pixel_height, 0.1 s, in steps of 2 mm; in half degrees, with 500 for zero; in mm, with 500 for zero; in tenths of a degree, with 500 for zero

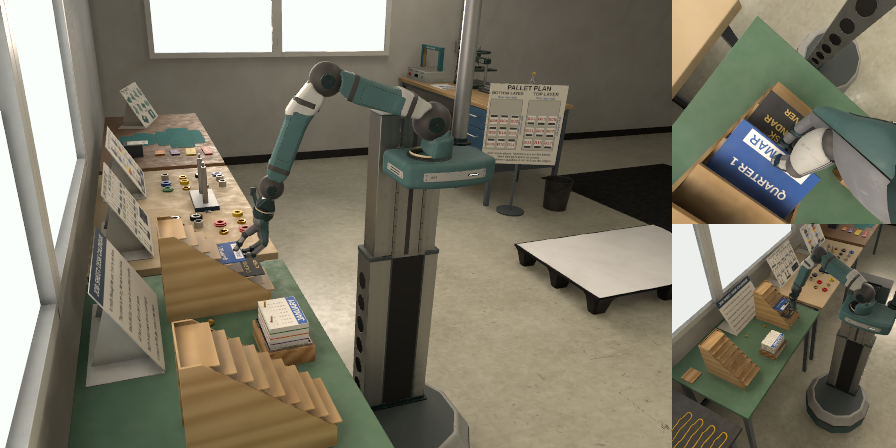R -288 758 1593, -80 57 -19, 54 82 19, 0, tips 15 40 124, 21 55 125, 4 54 125. Base. Camera 1750, 1 38 92, 100 -2 0

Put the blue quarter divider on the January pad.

R241248497498500514501t502518493i499489496m500494497 B500500500
